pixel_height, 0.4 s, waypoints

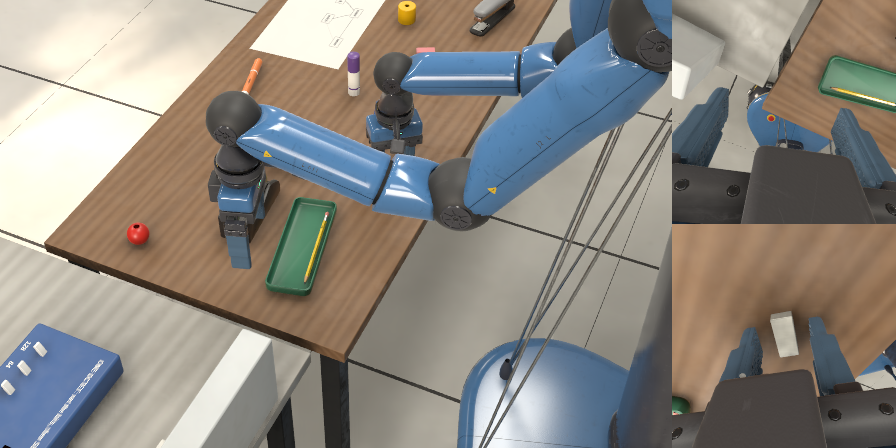R 76 1320 1447, 0 100 0, 98 0 21, 44. L -158 1106 1072, 0 100 0, 14 0 99, 94. Base. Camera 1337, -2 71 70, 100 2 0

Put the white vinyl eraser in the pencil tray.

R393168017500500500465 B500500500
